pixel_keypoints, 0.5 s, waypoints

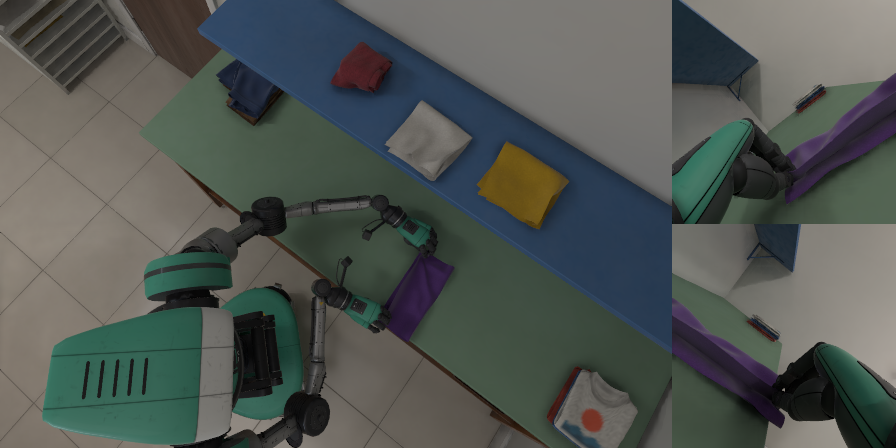R 147 279 1156, 57 49 66, 68 16 -71, 0, tips 16 42 125, 22 54 127, 5 46 125, -12 47 122, -28 48 110. L 280 93 1207, 50 59 64, -60 -30 74, 0, tips 11 -39 125, 20 -46 124, 4 -50 127, -13 -47 121, -28 -49 109. Base. Camera 1219, 0 -27 -96

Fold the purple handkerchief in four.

R526616501544635501550639501t500513495i498488495m500497498r500500500l500500500 L573509502585540502590544502t506483494i500506497m500507496r500500500l500499500 B500500500
